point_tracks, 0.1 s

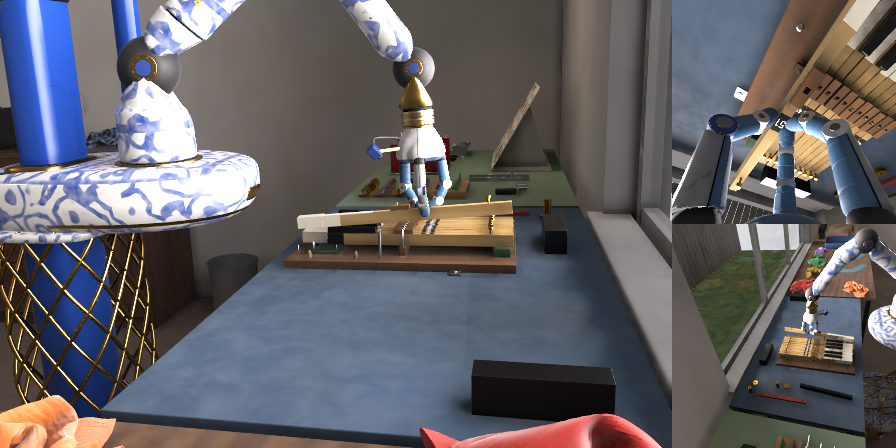R 164 -29 1261, 11 98 18, 23 -20 95, 6, tips 0 -16 145, 5 7 142, -6 7 142. Base. Camera 1137, -5 -97 -23
0: (418.9, 141.8, 1.240)
1: (423.8, 208.3, 1.249)
2: (425.2, 205.8, 1.274)
3: (0.000, -0.016, 0.145)
4: (0.005, 0.007, 0.142)
5: (-0.006, 0.007, 0.142)
base: (0.000, 0.000, 0.000)

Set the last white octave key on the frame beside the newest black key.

0: (418.9, 146.4, 1.241)
1: (423.7, 213.3, 1.246)
2: (425.5, 209.8, 1.279)
3: (0.000, 0.009, 0.130)
4: (-0.017, -0.009, 0.123)
5: (0.016, -0.009, 0.123)
